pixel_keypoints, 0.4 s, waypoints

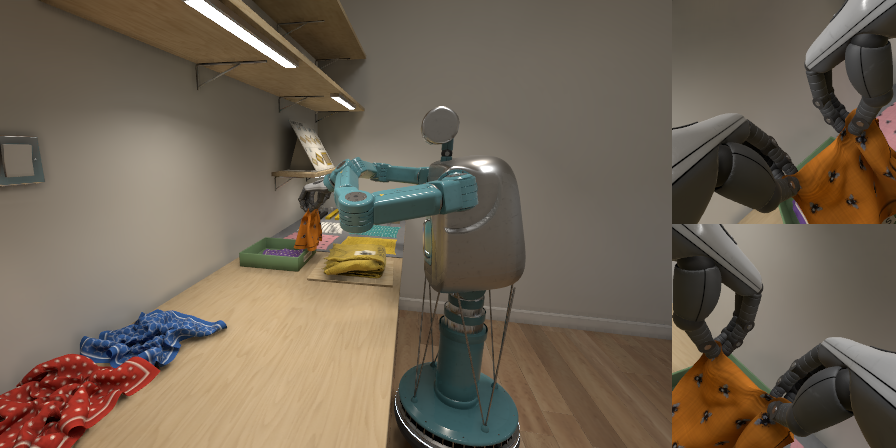R -79 -76 1337, -34 94 8, -94 -34 -4, 1, tips 16 42 123, 21 57 124, 4 58 124. L -98 -56 1246, -26 85 45, 88 41 -26, 0, tips 16 -43 122, 21 -56 124, 4 -57 124. Base. Camera 1220, 1 -98 -22

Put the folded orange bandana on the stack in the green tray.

R490439505481481504479480505t500508497i499494498m500499500 L482445506475489505471486505t501495498i500505498m500500500 B500500500
